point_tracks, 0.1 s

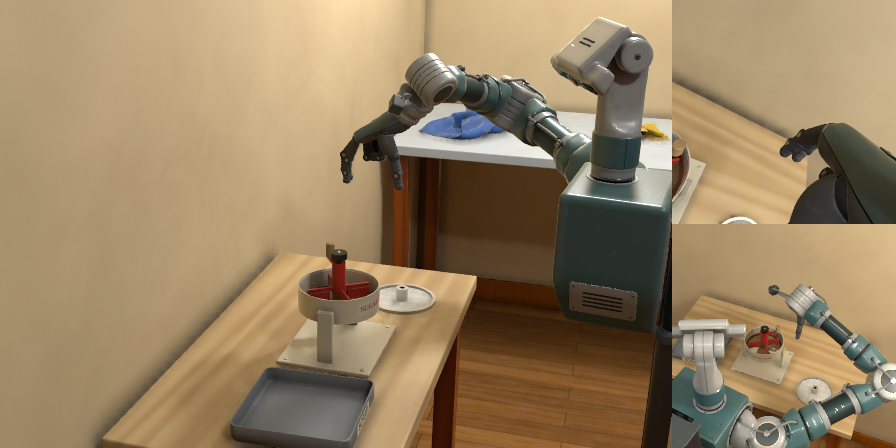R 68 -84 1797, 0 94 34, -88 -17 45, 90, tips 15 -7 124, 24 96 126, 6 101 125, -10 40 66, -21 39 60. Base. Camera 826, 0 -94 -35
0: (372.5, 115.2, 1.755)
1: (398.2, 182.5, 1.772)
2: (345.4, 173.8, 1.821)
3: (0.015, -0.007, 0.124)
4: (0.024, 0.096, 0.126)
5: (0.006, 0.101, 0.125)
6: (-0.010, 0.040, 0.066)
7: (-0.021, 0.039, 0.060)
base: (0.000, 0.000, 0.000)

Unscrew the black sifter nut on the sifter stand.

0: (370.1, 117.4, 1.746)
1: (388.8, 185.5, 1.760)
2: (349.9, 175.8, 1.815)
3: (0.015, 0.005, 0.124)
4: (0.024, 0.086, 0.125)
5: (0.006, 0.089, 0.125)
7: (-0.022, 0.039, 0.061)
